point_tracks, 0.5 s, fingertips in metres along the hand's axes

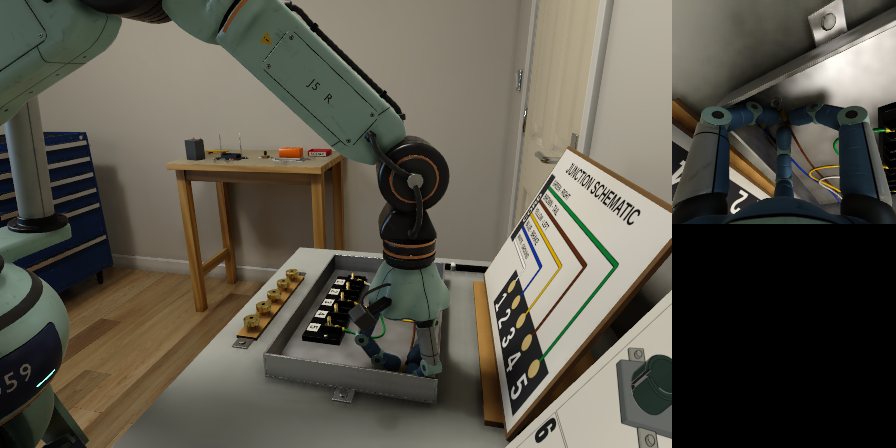R 90 183 537, 4 95 30, -32 -28 91, 14, tips 0 -15 132, 14 7 132, -14 8 133. Base. Camera 343, -3 -95 -31
0: (407.5, 281.5, 0.500)
1: (412.8, 376.2, 0.521)
2: (399.9, 360.2, 0.552)
3 thumb: (0.000, -0.015, 0.132)
4 index: (0.014, 0.007, 0.132)
5 middle: (-0.014, 0.008, 0.133)
base: (0.000, 0.000, 0.000)

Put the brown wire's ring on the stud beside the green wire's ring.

0: (407.4, 283.6, 0.499)
1: (410.1, 375.2, 0.526)
2: (401.6, 364.4, 0.547)
3 thumb: (0.000, -0.009, 0.131)
4 index: (0.007, 0.004, 0.130)
5 middle: (-0.006, 0.004, 0.130)
